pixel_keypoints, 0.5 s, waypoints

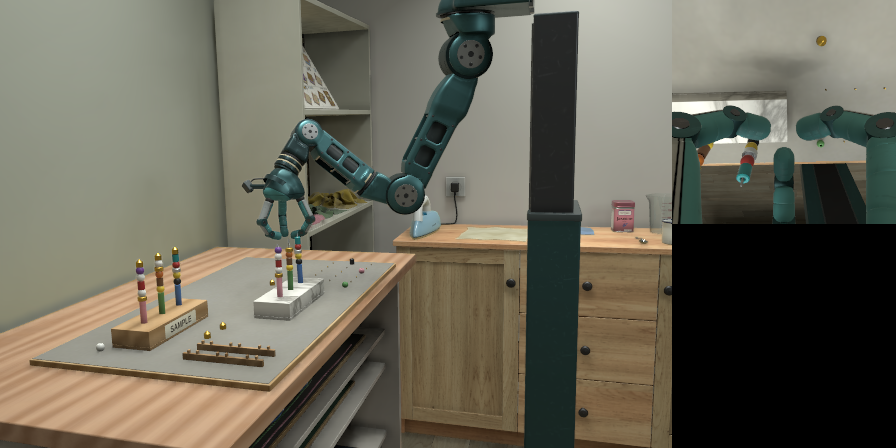R -115 34 1489, 3 99 16, 76 -13 64, 25, tips 0 -21 136, 18 10 136, -18 10 137. Base. Camera 405, -3 -99 -16

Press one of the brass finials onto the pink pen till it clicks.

R434494552427569551445564552t500501499i500500499m500500500 B500500500
